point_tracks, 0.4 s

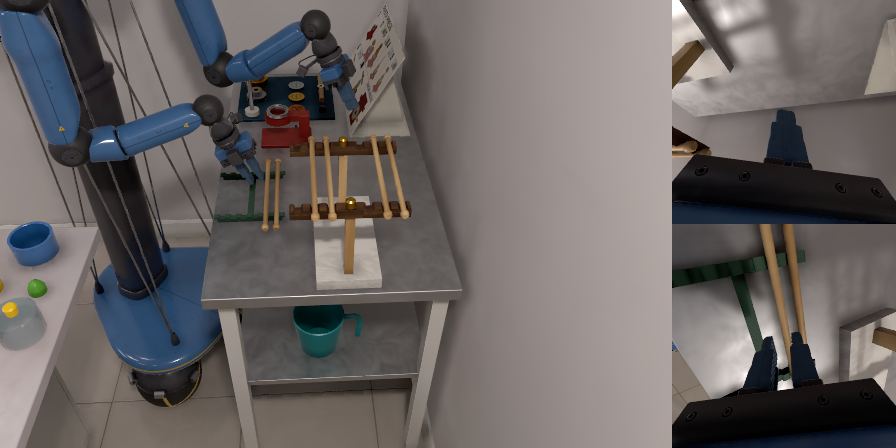R -215 -127 1510, 42 66 63, 91 -35 -24, 20. L 43 -318 1513, 42 77 48, 36 -62 69, 0. Base. Camera 989, 1 -74 -67
0: (229.9, 141.3, 1.435)
1: (247.5, 177.9, 1.515)
2: (260.5, 172.4, 1.505)
10: (332.1, 62.5, 1.456)
11: (352.3, 101.7, 1.520)
12: (349.7, 105.3, 1.506)
base: (0.000, 0.000, 0.000)

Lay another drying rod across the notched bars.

0: (240.4, 154.2, 1.461)
1: (256.7, 189.6, 1.541)
2: (269.7, 184.3, 1.532)
10: (332.1, 62.6, 1.456)
11: (352.4, 101.7, 1.520)
12: (349.8, 105.3, 1.506)
